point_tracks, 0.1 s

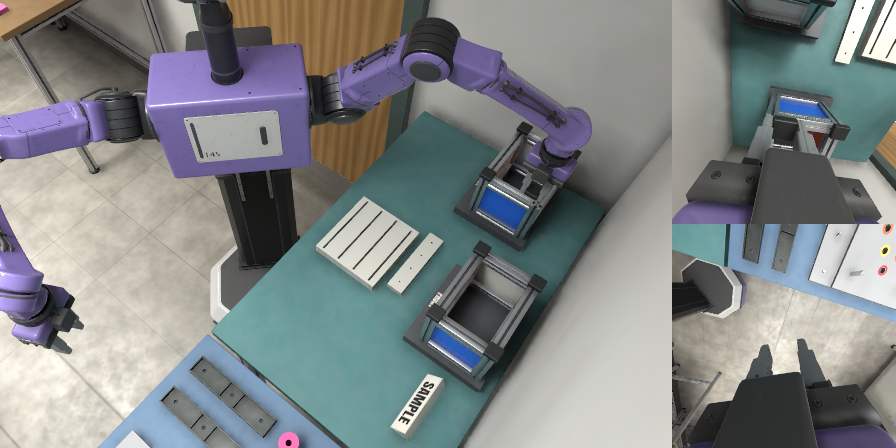R -497 208 977, -1 54 84, -20 82 -53, 38. L 462 -79 1224, -2 54 84, -78 -54 32, 32. Base. Camera 1239, 1 -54 -84
0: (36.8, 309.2, 0.876)
1: (74.3, 320.8, 0.992)
2: (59.9, 349.9, 0.961)
10: (552.4, 156.2, 1.123)
11: (523.4, 183.6, 1.232)
12: (543.5, 195.1, 1.216)
base: (0.000, 0.000, 0.000)

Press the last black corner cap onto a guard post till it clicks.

0: (36.9, 309.1, 0.876)
1: (74.4, 320.7, 0.992)
2: (59.9, 349.8, 0.961)
10: (565.5, 153.7, 1.133)
11: (542.2, 184.6, 1.238)
12: (550.0, 189.0, 1.231)
